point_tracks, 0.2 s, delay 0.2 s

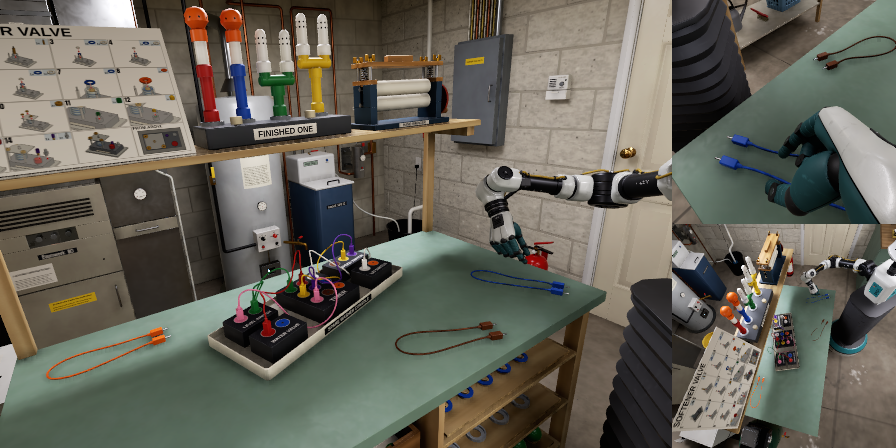R 540 91 1086, 59 81 6, -53 44 -72, 16, tips 15 25 124, 15 68 126, 7 44 74, -10 40 66, -22 40 59. Base. Camera 547, -6 -94 -32
0: (500.1, 220.8, 1.079)
1: (524.8, 251.6, 1.099)
2: (522.6, 257.8, 1.073)
3: (0.015, 0.025, 0.124)
4: (0.015, 0.068, 0.126)
5: (0.007, 0.044, 0.074)
6: (-0.010, 0.040, 0.066)
7: (-0.022, 0.040, 0.059)
base: (0.000, 0.000, 0.000)

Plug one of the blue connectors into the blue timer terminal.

0: (509.4, 235.7, 1.093)
1: (540.1, 265.9, 1.087)
2: (538.2, 270.8, 1.060)
3: (0.015, 0.024, 0.124)
5: (0.006, 0.044, 0.074)
